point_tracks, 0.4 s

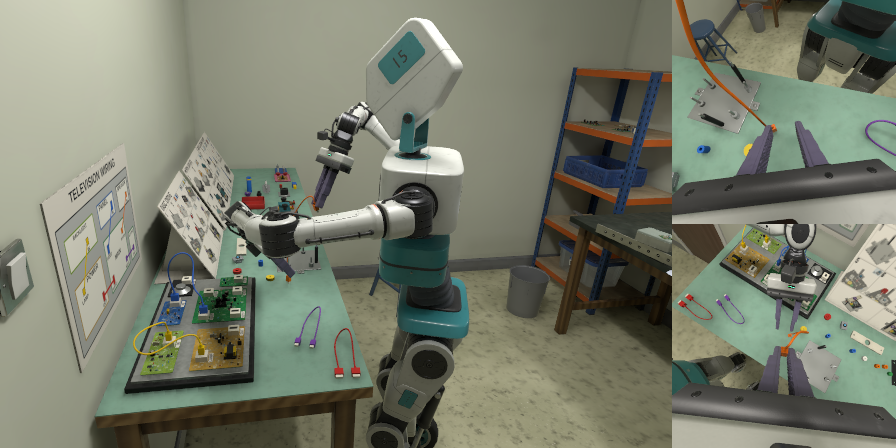R -56 -66 1362, -37 92 12, -56 -32 77, 13. L -156 143 1376, 45 65 61, 56 32 -76, 42. Base. Camera 1565, 2 -93 -37
0: (331.0, 165.8, 1.348)
1: (319.7, 203.4, 1.349)
2: (314.2, 200.4, 1.374)
10: (264.5, 244.7, 1.303)
11: (290.2, 272.4, 1.352)
12: (280.9, 264.5, 1.399)
base: (0.000, 0.000, 0.000)

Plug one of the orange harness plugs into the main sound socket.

0: (331.1, 165.8, 1.348)
1: (318.6, 202.8, 1.354)
2: (315.3, 201.0, 1.369)
